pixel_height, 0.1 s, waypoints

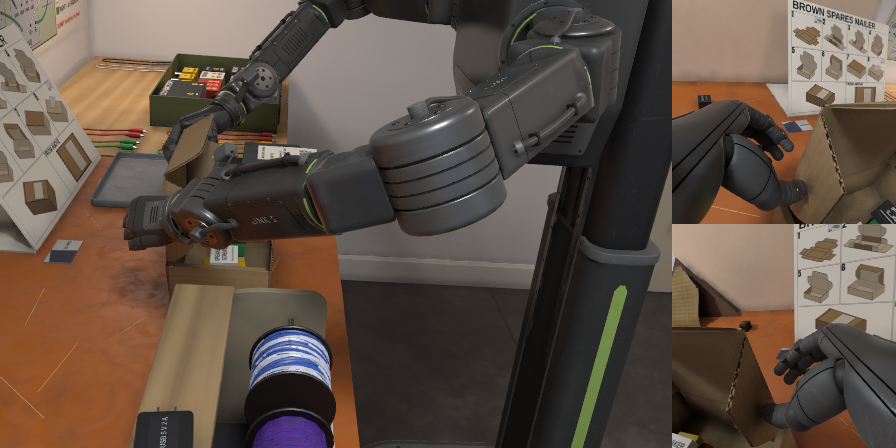R -197 429 1123, 8 59 -81, -100 -1 -10, 28, tips 12 19 105, 18 60 106, 4 60 105, -11 60 102, -23 62 92. L -190 430 892, 3 60 80, 100 0 -4, 29, tips 11 -19 104, 18 -60 105, 3 -60 105, -11 -60 102, -23 -62 91. Base. Camera 563, 4 42 91, 100 -9 0

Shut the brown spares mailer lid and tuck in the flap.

R186167134500499500499t501500500l500500500 L167213133501500500499t502500501m500500500r500500500l500500500 B500500500
